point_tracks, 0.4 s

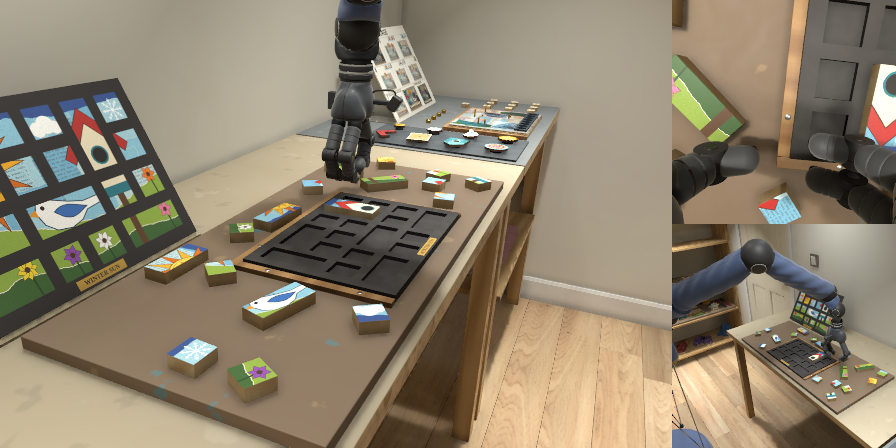R 30 -90 1098, -3 93 37, -38 33 -86, 38, tips 0 -32 159, 15 29 161, -15 29 160. Base. Camera 1190, 3 -93 -38
0: (353.4, 110.9, 1.054)
1: (356.4, 171.1, 1.123)
2: (345.2, 179.3, 1.073)
3: (0.000, -0.032, 0.159)
4: (0.015, 0.029, 0.161)
5: (-0.015, 0.029, 0.160)
base: (0.000, 0.000, 0.000)

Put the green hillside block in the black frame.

0: (352.8, 99.6, 1.159)
1: (354.6, 155.1, 1.229)
2: (345.9, 162.0, 1.179)
3: (0.000, -0.031, 0.159)
4: (0.015, 0.029, 0.160)
